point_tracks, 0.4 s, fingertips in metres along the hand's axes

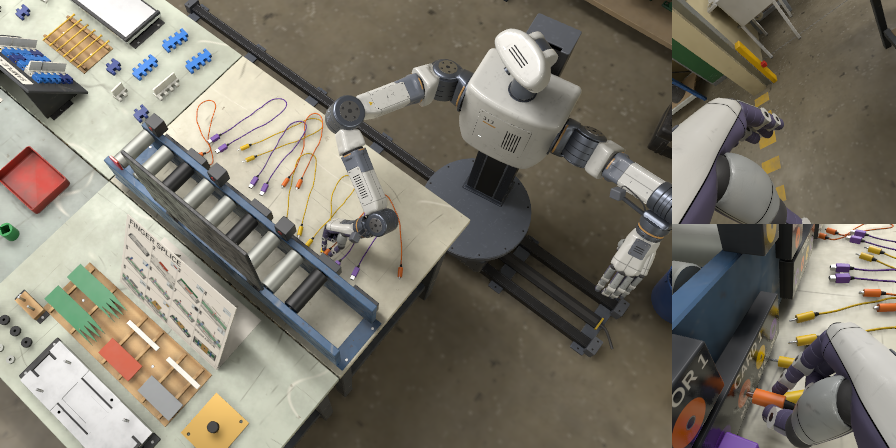R -26 77 1940, -36 72 59, -75 -61 28, 4, tips 16 31 124, 16 55 126, 7 45 63, -10 43 56, -22 42 51. L 651 105 1515, 3 38 93, 52 -80 31, 96, tips 15 12 123, 21 -106 124, 4 -106 125, -13 -107 122, -28 -104 102. Base. Camera 1880, -3 -38 -93
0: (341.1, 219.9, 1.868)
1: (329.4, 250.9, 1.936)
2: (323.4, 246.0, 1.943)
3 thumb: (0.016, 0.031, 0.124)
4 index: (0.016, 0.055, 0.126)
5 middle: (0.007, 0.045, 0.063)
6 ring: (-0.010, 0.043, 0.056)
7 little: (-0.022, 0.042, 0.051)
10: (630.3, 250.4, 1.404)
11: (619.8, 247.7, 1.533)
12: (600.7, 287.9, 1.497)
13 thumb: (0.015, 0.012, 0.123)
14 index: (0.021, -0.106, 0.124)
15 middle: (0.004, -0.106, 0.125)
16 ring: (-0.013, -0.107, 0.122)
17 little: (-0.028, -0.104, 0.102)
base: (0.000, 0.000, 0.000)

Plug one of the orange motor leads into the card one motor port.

0: (340.1, 221.6, 1.867)
1: (327.8, 252.0, 1.935)
2: (322.9, 247.9, 1.941)
3 thumb: (0.018, 0.044, 0.120)
4 index: (0.018, 0.042, 0.121)
7 little: (-0.021, 0.042, 0.051)
10: (630.3, 250.6, 1.404)
11: (619.8, 247.9, 1.533)
12: (600.7, 288.0, 1.497)
